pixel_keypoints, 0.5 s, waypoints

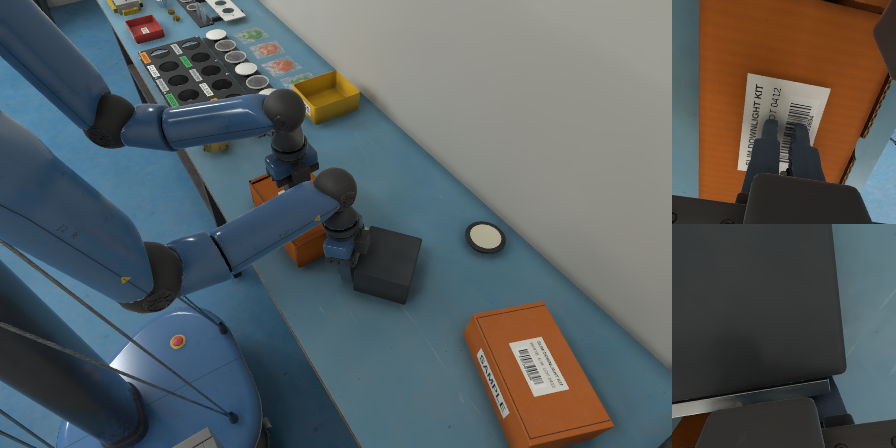R 30 92 900, 14 67 73, -32 73 -61, 30. L -84 -60 942, 3 62 78, -84 44 -32, 12. Base. Camera 1578, 0 -64 -77

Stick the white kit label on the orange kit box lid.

R540529474545569478544596480 L463406480463473482474464480 B501500500
